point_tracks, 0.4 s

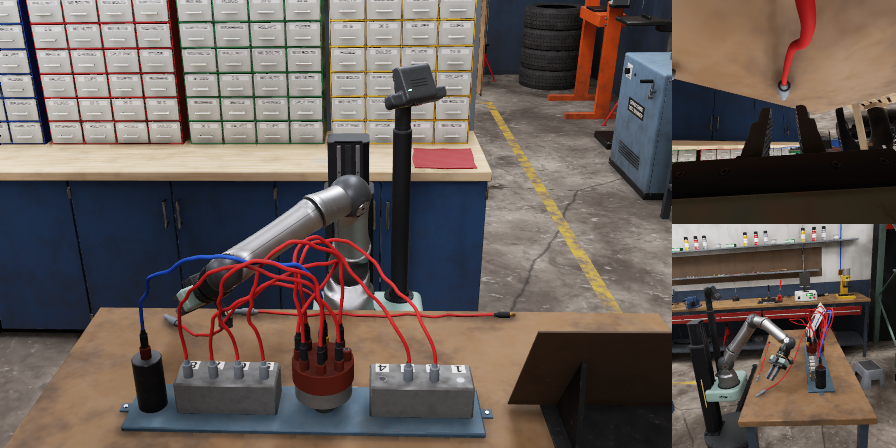R -348 197 1652, -51 42 75, -70 30 -65, 24. Base. Camera 917, -2 -91 -41
0: (205.1, 289.5, 1.562)
1: (193.7, 303.9, 1.666)
2: (177.7, 311.1, 1.637)
base: (0.000, 0.000, 0.000)

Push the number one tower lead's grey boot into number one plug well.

0: (194.4, 287.4, 1.585)
1: (187.5, 305.5, 1.688)
2: (171.1, 312.2, 1.661)
